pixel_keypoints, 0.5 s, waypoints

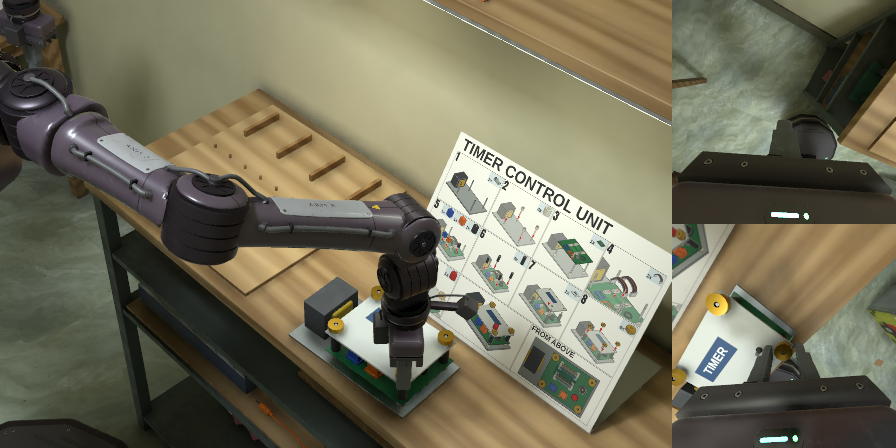R 100 220 1592, 1 75 67, 1 67 -75, 32. L -595 -310 2114, 0 75 67, 89 30 -34, 0. Base. Camera 1307, 0 -75 -66

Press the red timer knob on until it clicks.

R567606489563672490565711490 L190187500206268500197263500
